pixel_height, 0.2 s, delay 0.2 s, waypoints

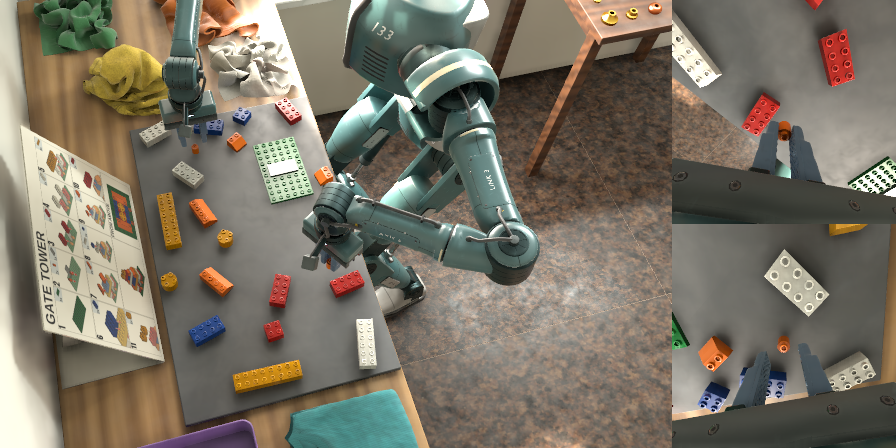R -251 1315 986, -1 100 0, -95 -1 -31, 34. L 51 1275 668, 1 100 0, -74 0 67, 15. Base. Camera 1373, 4 86 51, 100 -5 0

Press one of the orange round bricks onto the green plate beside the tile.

R192137058501500499500 L320213108500500500485 B499500500
